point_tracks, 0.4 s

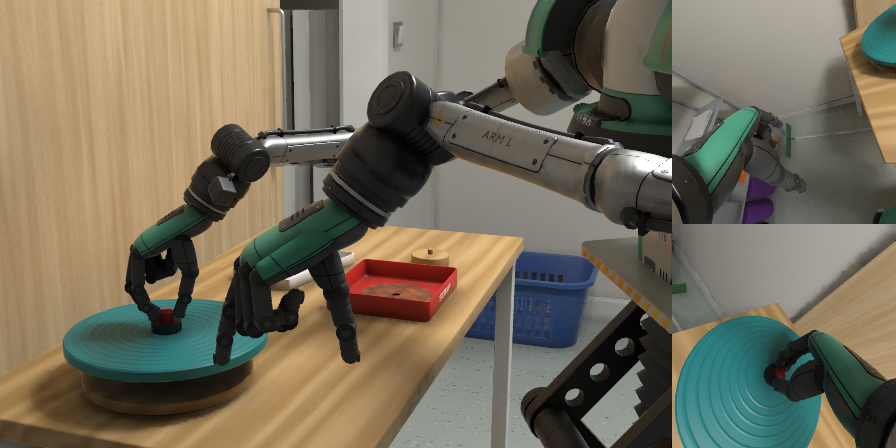R -218 108 1182, 2 97 25, -100 4 -6, 16, tips 15 30 125, 24 61 126, 7 62 125, -10 40 59, -22 39 53. L -42 105 771, 0 97 25, 100 -1 5, 64, tips 16 7 124, 16 -100 125, 6 -44 74, -10 -40 66, -21 -39 60. Base. Camera 1292, -1 -97 -25
0: (158.1, 216.0, 1.153)
1: (178.9, 306.2, 1.183)
2: (150.5, 307.5, 1.181)
3: (0.015, 0.030, 0.125)
4: (0.024, 0.061, 0.126)
5: (0.007, 0.062, 0.125)
6: (-0.010, 0.040, 0.059)
7: (-0.022, 0.039, 0.053)
10: (283.1, 208.9, 0.741)
11: (335.1, 347.8, 0.773)
12: (234.3, 349.5, 0.769)
13: (0.016, 0.007, 0.124)
14: (0.016, -0.100, 0.125)
15: (0.006, -0.044, 0.074)
16: (-0.010, -0.040, 0.066)
17: (-0.021, -0.039, 0.060)
base: (0.000, 0.000, 0.000)

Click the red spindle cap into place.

0: (162.0, 200.0, 1.150)
1: (190.5, 290.5, 1.181)
2: (146.9, 292.5, 1.178)
3: (0.015, 0.020, 0.125)
4: (0.024, 0.074, 0.126)
5: (0.007, 0.073, 0.125)
6: (-0.010, 0.040, 0.062)
7: (-0.021, 0.038, 0.055)
10: (283.2, 209.2, 0.742)
11: (335.2, 348.0, 0.773)
12: (234.4, 349.7, 0.769)
13: (0.015, 0.007, 0.124)
